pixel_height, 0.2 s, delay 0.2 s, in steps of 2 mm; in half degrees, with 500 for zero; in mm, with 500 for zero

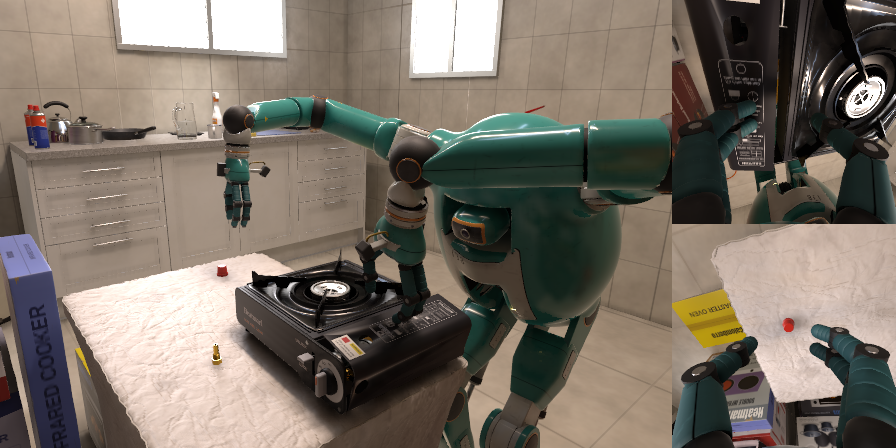R -249 300 1143, -9 100 -5, 48 0 -88, 59, tips 0 -38 146, 12 38 146, -12 37 147. L 81 317 702, -11 96 26, -59 -27 76, 60, tips 0 39 145, 12 -38 146, -12 -38 147. Camera 1190, 0 27 96, 100 0 0

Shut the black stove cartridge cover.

R234216445500500500501t500500500i500500500m500500500 L376297433500500500499t500500500i500501500m500501500
